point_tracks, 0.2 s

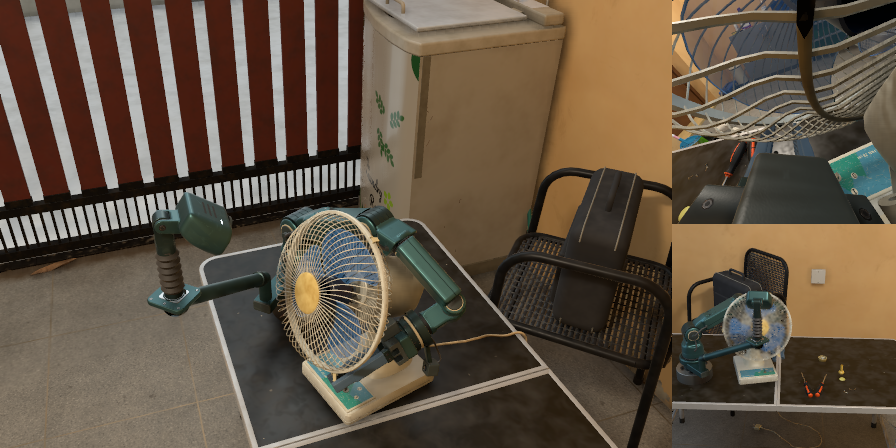R 3 264 1098, -85 51 -14, -25 -15 96, 24. Camera 947, 0 -84 -55
0: (396.0, 341.3, 1.115)
1: (339.9, 384.7, 1.077)
2: (333.4, 374.8, 1.119)

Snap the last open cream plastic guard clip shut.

0: (395.9, 340.9, 1.115)
1: (338.5, 382.6, 1.078)
2: (332.5, 372.9, 1.120)
